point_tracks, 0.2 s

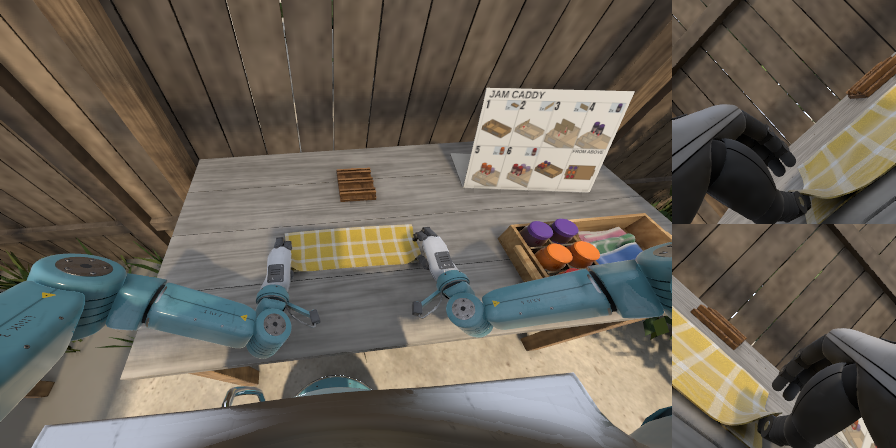R 222 62 652, -6 -5 100, -7 -100 -5, 28, tips 15 25 124, 21 69 125, 4 69 125. L -127 86 633, -5 -5 100, 7 100 5, 29, tips 15 -25 124, 21 -68 125, 5 -69 125. Base. Camera 1393, 0 -60 -80
0: (439.3, 253.9, 0.533)
1: (418.0, 254.9, 0.654)
2: (417.0, 237.2, 0.651)
3: (0.015, 0.025, 0.124)
4: (0.021, 0.069, 0.125)
5: (0.004, 0.069, 0.125)
10: (278.3, 266.1, 0.514)
11: (287.4, 265.0, 0.635)
12: (285.9, 246.6, 0.632)
13: (0.015, -0.025, 0.124)
14: (0.021, -0.068, 0.125)
15: (0.005, -0.069, 0.125)
base: (0.000, 0.000, 0.000)

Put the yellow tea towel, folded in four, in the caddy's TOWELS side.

0: (447.7, 253.0, 0.530)
1: (424.8, 254.6, 0.651)
2: (423.8, 236.9, 0.649)
10: (267.2, 265.4, 0.507)
11: (278.8, 265.5, 0.628)
12: (277.5, 246.9, 0.627)
